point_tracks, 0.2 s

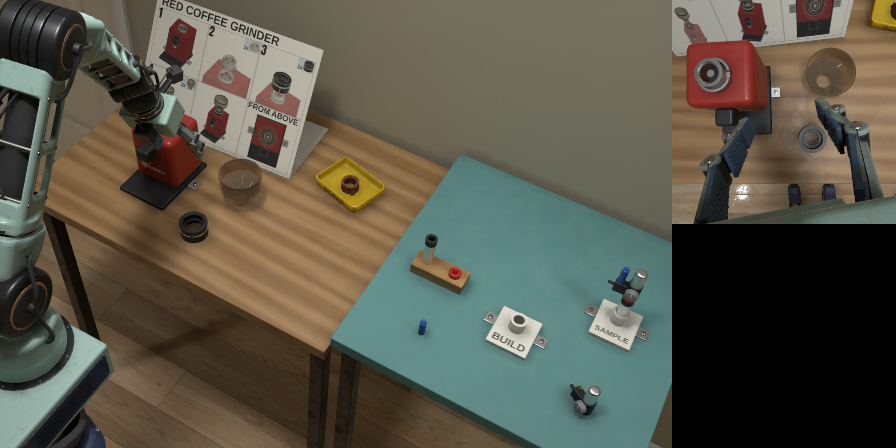R -317 -157 1696, 13 31 94, 95 23 -20, 80. Base. Camera 2177, 4 -65 -76
0: (157.1, 118.8, 1.583)
1: (153.8, 139.3, 1.707)
2: (199.4, 150.0, 1.686)
base: (0.000, 0.000, 0.000)

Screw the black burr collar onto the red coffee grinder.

0: (170.8, 134.5, 1.601)
1: (160.9, 164.4, 1.714)
2: (206.9, 174.9, 1.696)
